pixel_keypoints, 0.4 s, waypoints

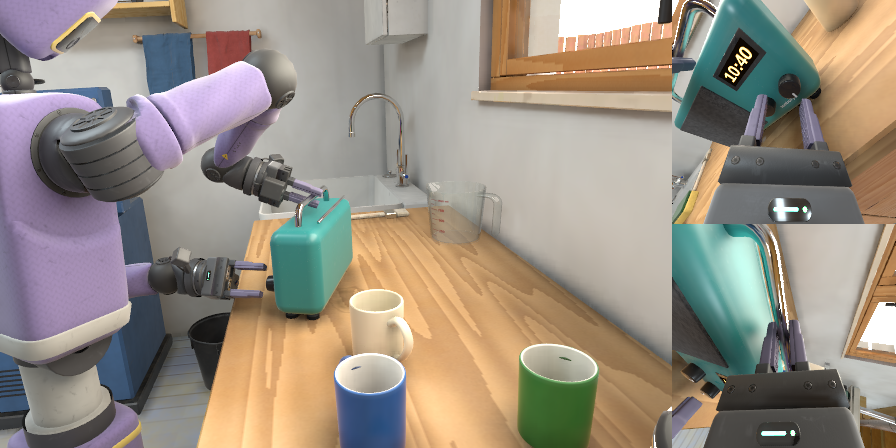R -39 -48 859, 95 32 3, 31 -88 -35, 12. L -137 98 832, 97 1 -25, -9 94 -32, 37. Camera 372, -6 -96 -28

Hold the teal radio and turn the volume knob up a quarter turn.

R414425500476465497479451502 L369568534424591524433555547
